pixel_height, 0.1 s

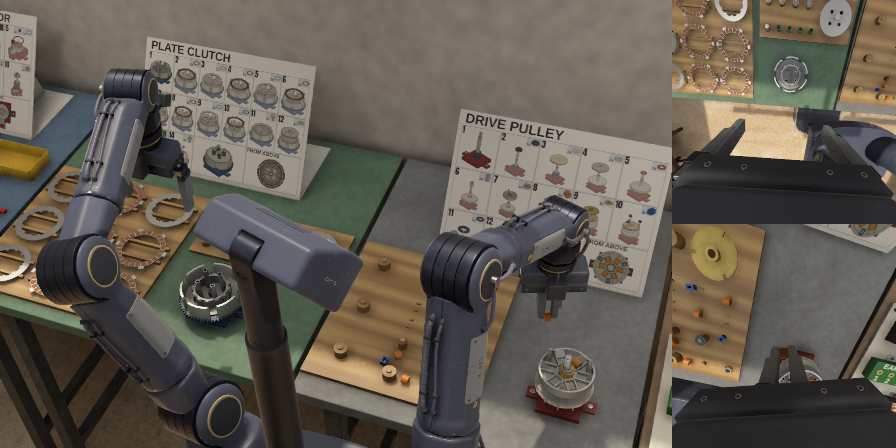R 300 1298 1096, 0 100 1, 100 0 -3, 12. L -373 1075 1198, 0 100 0, 93 0 -37, 110. Base. Camera 1432, -4 70 72, 100 6 0

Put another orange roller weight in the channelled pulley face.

R558326143499491499488 L157195357500500500500 B500500500
